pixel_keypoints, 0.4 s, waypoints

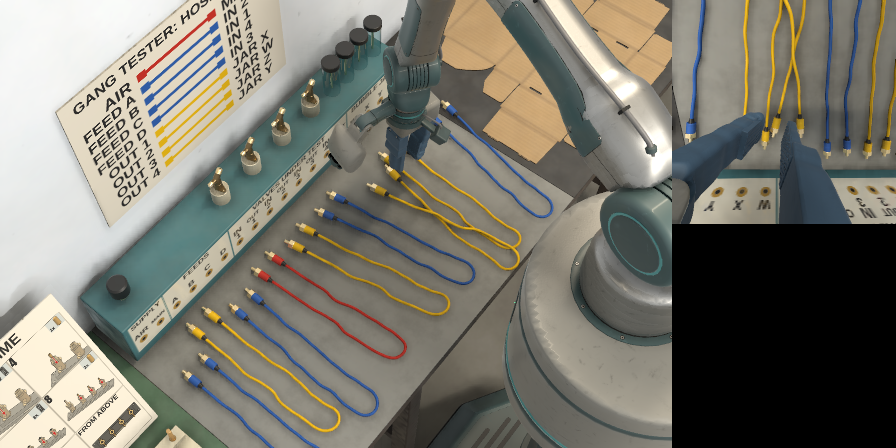R 112 -113 1708, -2 53 84, -80 50 -34, 26. Camera 1502, -3 -50 -87

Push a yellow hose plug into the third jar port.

R566346504569400503551416504
